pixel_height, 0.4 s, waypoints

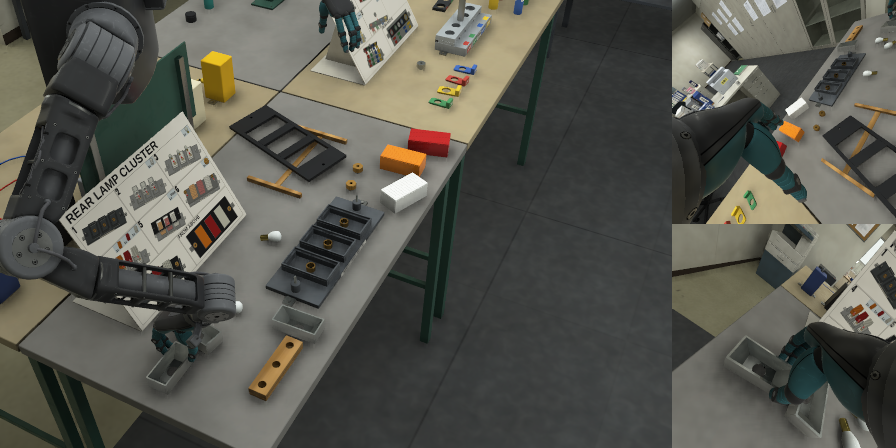R -326 1247 998, 0 100 1, -91 -1 42, 43, tips 15 16 125, 24 74 126, 6 73 125, -10 40 63. L -8 983 1803, 0 100 0, -57 0 82, 96, tips 15 12 123, 21 -106 124, 4 -106 125, -13 -107 122. Base. Camera 1280, 0 67 74, 100 0 0

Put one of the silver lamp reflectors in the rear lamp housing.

R177330093500507500485t502522496i499489498m500488497r500500496 B500500500
